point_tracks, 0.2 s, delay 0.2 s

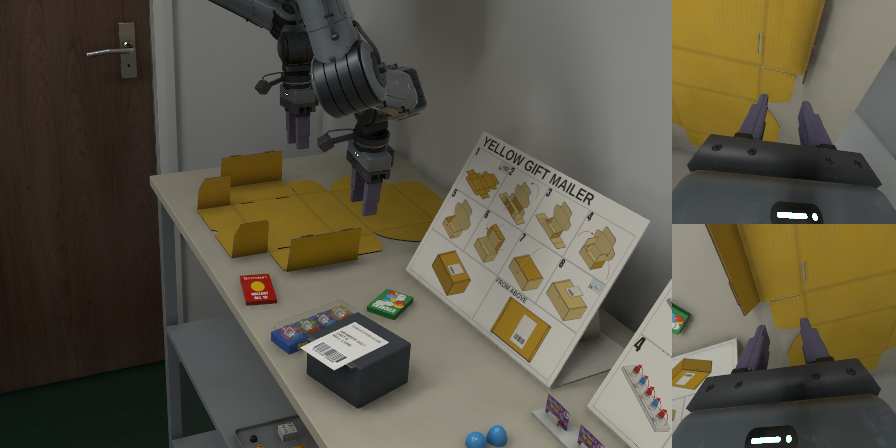R 54 -42 1824, -8 85 52, -39 -51 76, 44. L -85 -187 2110, 0 94 34, -41 -31 86, 44. Base. Camera 863, 4 -90 -44
0: (369.0, 145.9, 1.761)
1: (369.6, 209.4, 1.799)
2: (355.9, 193.0, 1.849)
10: (296.1, 86.6, 2.069)
11: (291.8, 136.3, 2.137)
12: (302.4, 143.0, 2.082)
base: (0.000, 0.000, 0.000)

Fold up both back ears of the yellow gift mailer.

0: (372.8, 146.1, 1.765)
1: (374.2, 209.9, 1.800)
2: (360.2, 194.2, 1.851)
10: (300.1, 86.1, 2.072)
11: (295.2, 135.1, 2.143)
12: (305.7, 142.5, 2.088)
